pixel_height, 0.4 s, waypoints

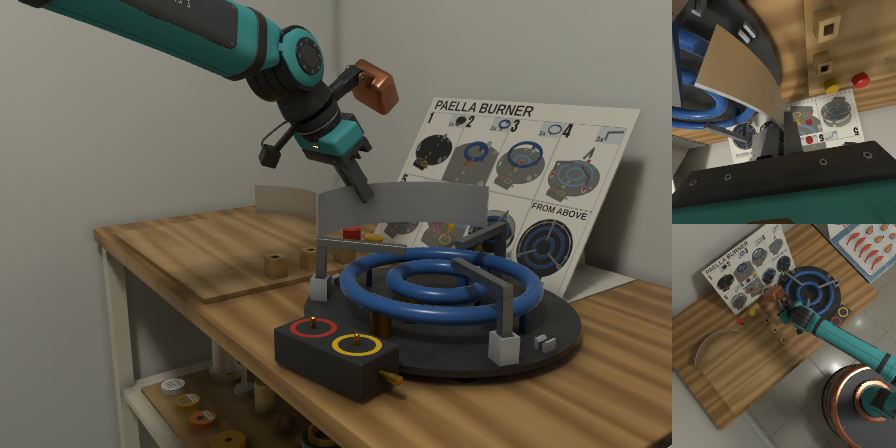R 39 183 911, 48 82 31, -54 0 84, 3. Camera 327, 0 25 97, 100 0 0

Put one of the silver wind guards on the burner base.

R365228092500496500497
